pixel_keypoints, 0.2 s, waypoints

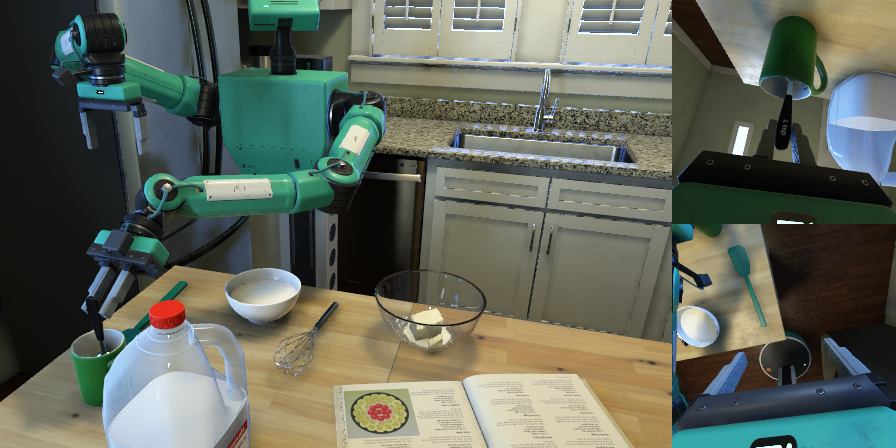R -434 -157 1067, -1 92 39, -95 -13 29, 110. L -360 126 818, -27 82 -51, 95 14 -28, 21. Camera 591, 1 -92 -38

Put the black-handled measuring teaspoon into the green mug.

R273289500310385500256377500 L303545512273645516262641509
